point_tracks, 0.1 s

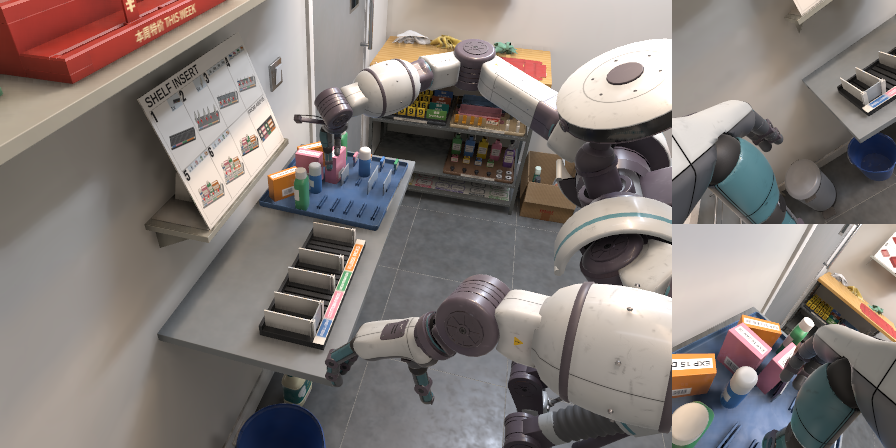R -16 -208 1616, 0 79 61, 10 -61 79, 68, tips 21 14 153, 30 102 155, 6 102 154. L 75 256 837, 0 80 61, 95 20 -26, 119, tips 22 14 152, 30 -130 154, 6 -130 154. Base. Camera 972, 0 -80 -61
0: (329.5, 121.4, 1.543)
1: (328.2, 163.7, 1.582)
2: (331.2, 149.4, 1.651)
3: (0.021, 0.014, 0.153)
4: (0.030, 0.102, 0.155)
5: (0.006, 0.102, 0.154)
10: (385.9, 331.7, 0.764)
11: (424.2, 393.5, 0.819)
12: (340.7, 369.7, 0.855)
13: (0.022, 0.014, 0.152)
14: (0.030, -0.130, 0.154)
15: (0.006, -0.130, 0.154)
base: (0.000, 0.000, 0.000)

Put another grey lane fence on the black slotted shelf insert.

0: (331.3, 113.5, 1.586)
1: (328.0, 155.2, 1.624)
2: (334.8, 141.0, 1.695)
3: (0.021, 0.010, 0.153)
4: (0.030, 0.105, 0.155)
5: (0.006, 0.106, 0.154)
10: (385.9, 331.6, 0.764)
11: (424.3, 393.4, 0.819)
12: (340.8, 369.7, 0.855)
